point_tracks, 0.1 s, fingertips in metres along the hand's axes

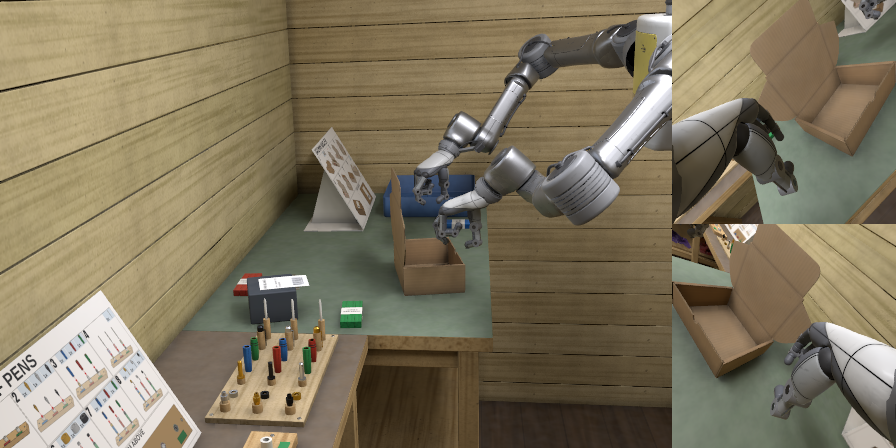R 265 -58 2235, -2 97 23, -88 9 -46, 22, tips 15 24 122, 17 77 124, 7 47 80, -11 44 71. L 278 48 1853, -4 94 33, 91 17 -37, 22, tips 15 -24 122, 17 -77 124, 7 -47 80, -11 -44 71. Base. Camera 720, -5 -96 -27
0: (432.0, 159.6, 2.207)
1: (436.2, 201.6, 2.244)
2: (423.7, 202.8, 2.225)
3 thumb: (0.015, 0.024, 0.122)
4 index: (0.017, 0.077, 0.124)
5 middle: (0.007, 0.047, 0.080)
6 ring: (-0.011, 0.044, 0.071)
10: (460.1, 194.3, 1.814)
11: (464.4, 245.6, 1.845)
12: (446.6, 242.3, 1.861)
13 thumb: (0.015, -0.024, 0.122)
14 index: (0.017, -0.077, 0.124)
15 middle: (0.007, -0.047, 0.080)
16 ring: (-0.011, -0.044, 0.071)
base: (0.000, 0.000, 0.000)

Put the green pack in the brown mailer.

0: (431.9, 159.4, 2.208)
1: (436.0, 201.4, 2.246)
2: (423.4, 202.6, 2.227)
5 middle: (0.007, 0.047, 0.079)
10: (460.7, 194.4, 1.814)
11: (465.3, 245.8, 1.844)
12: (447.4, 242.8, 1.860)
15 middle: (0.006, -0.047, 0.080)
16 ring: (-0.011, -0.044, 0.070)
